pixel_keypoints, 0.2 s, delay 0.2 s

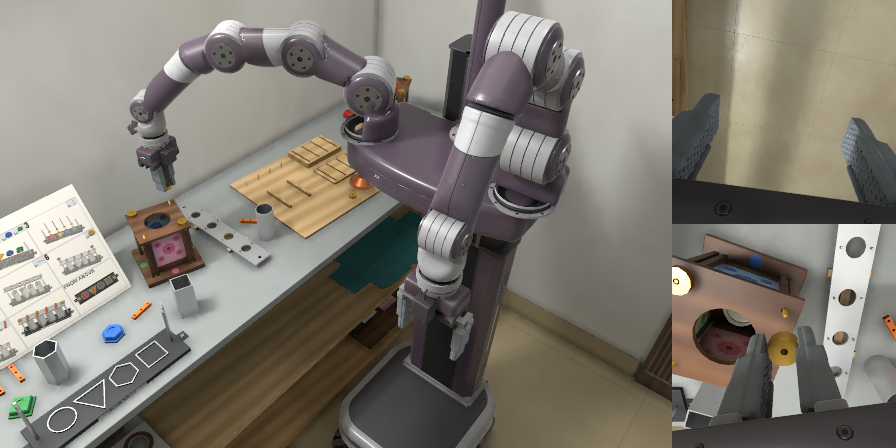R -442 -106 1502, 1 76 65, 49 -57 66, 22. L 159 185 976, 1 76 65, 75 42 -51, 94. Base. Camera 1108, -1 -76 -65

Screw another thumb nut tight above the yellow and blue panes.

R320385507327446512332441502 L600588500 B500500500
